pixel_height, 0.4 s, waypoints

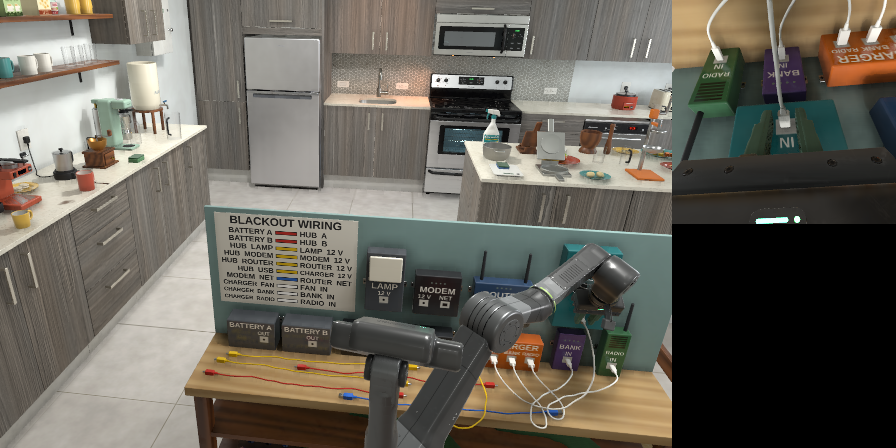R 691 774 1161, 6 87 50, -99 0 12, 25. Base. Camera 983, 1 40 92, 100 -2 0

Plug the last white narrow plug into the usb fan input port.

R583318209500500500475 B500500500
